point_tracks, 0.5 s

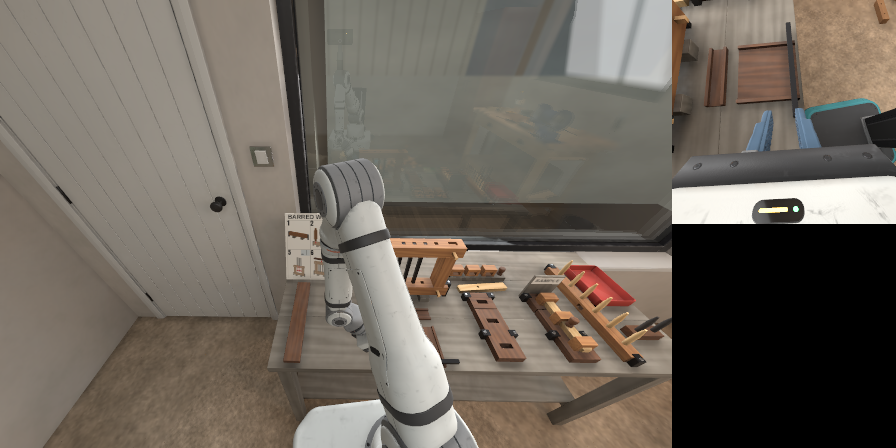R 152 363 726, 65 60 47, -1 62 -79, 28. Base. Camera 1613, 0 -79 -62
0: (360.7, 323.8, 0.670)
1: (382.4, 331.6, 0.745)
2: (384.8, 347.1, 0.708)
base: (0.000, 0.000, 0.000)

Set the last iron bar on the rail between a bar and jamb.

0: (358.0, 341.7, 0.698)
1: (381.7, 347.1, 0.768)
2: (383.7, 362.9, 0.730)
base: (0.000, 0.000, -0.001)
